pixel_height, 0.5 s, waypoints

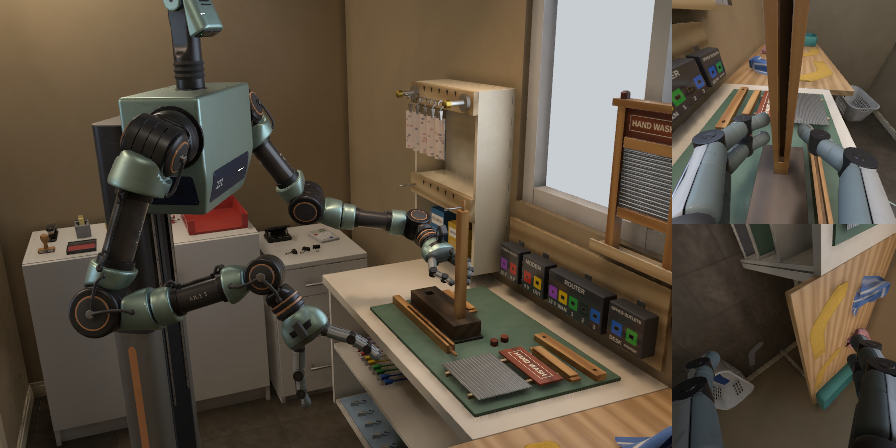R -14 624 1049, 56 79 -24, 82 -56 9, 126, tips 0 -80 142, 12 79 144, -12 79 144. L 291 641 1536, 35 36 -86, -93 2 -37, 30, tips 0 24 145, 12 -23 146, -12 -23 146. Base. Camera 803, -1 30 95, 100 3 0

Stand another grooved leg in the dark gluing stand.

R339376179t500500501i500500500m500500500 L450271171501500501501t500500500 B500500500
